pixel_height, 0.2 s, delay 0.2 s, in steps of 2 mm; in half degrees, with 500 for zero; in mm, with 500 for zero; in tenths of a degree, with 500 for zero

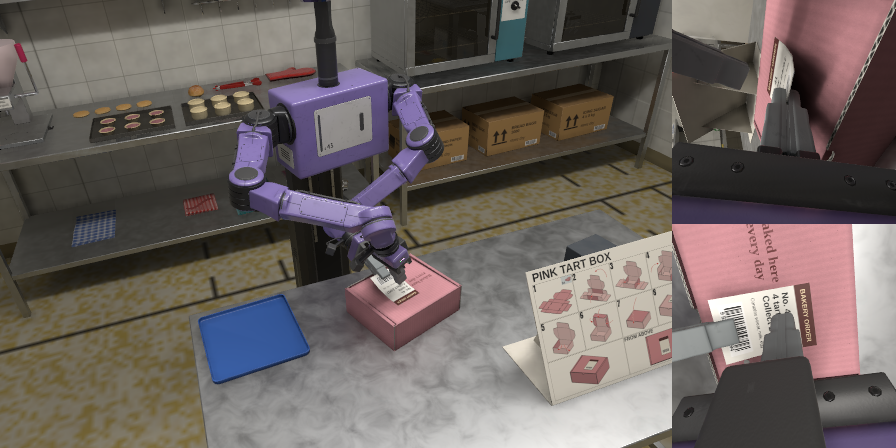R 107 859 1081, 28 94 21, 60 0 -80, 0. L 68 893 1139, 56 37 -74, -22 93 30, 0. Base. Camera 1838, -4 54 84, 100 7 0

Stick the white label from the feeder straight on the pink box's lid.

R407289470500500500500 L383274473500500500499 B500500500
